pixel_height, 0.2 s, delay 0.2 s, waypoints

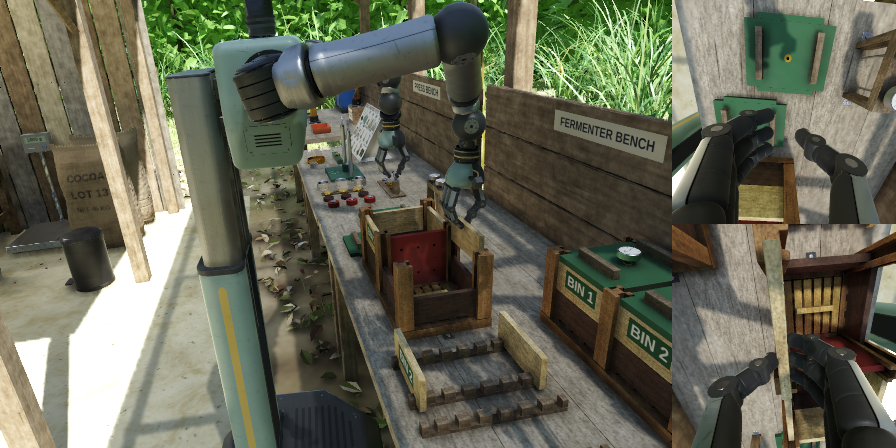R 276 462 1108, -6 100 -3, -99 -6 -16, 7, tips 0 -14 144, 23 11 146, 0 11 147, -23 11 146. L 159 471 1609, 0 100 1, 99 0 16, 24, tips 0 22 145, 23 -20 147, 0 -20 147, -23 -20 147. Base. Camera 690, -3 38 93, 100 8 0

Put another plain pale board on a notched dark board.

R461234183501500500493t500530482i500483492m500483493r500485494 L392170219500500500499t500501500i500499500m500499500r500499500 B499500500
